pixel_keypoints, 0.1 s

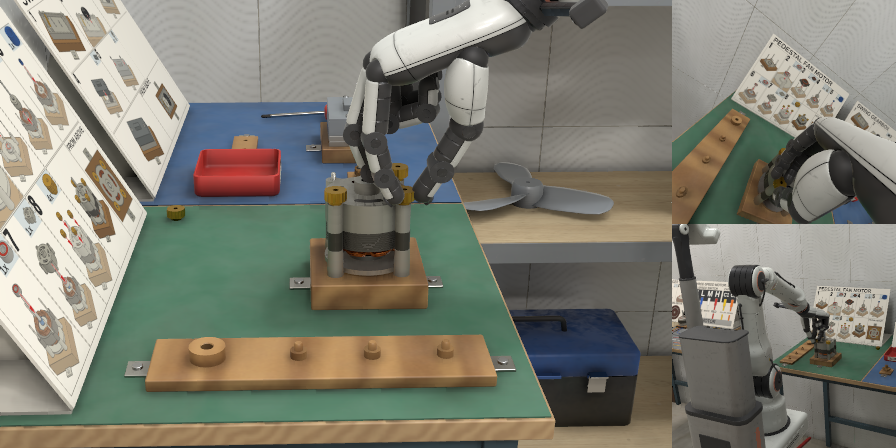R 68 -39 925, -12 91 40, -99 -16 6, 8, tips 17 50 176, 34 77 177, 8 82 178, -14 61 79, -31 59 72. Camera 450, 0 -92 -39

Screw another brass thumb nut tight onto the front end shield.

R587257501578440501558435501t511517495i498494498m500490496r500500500l501500500
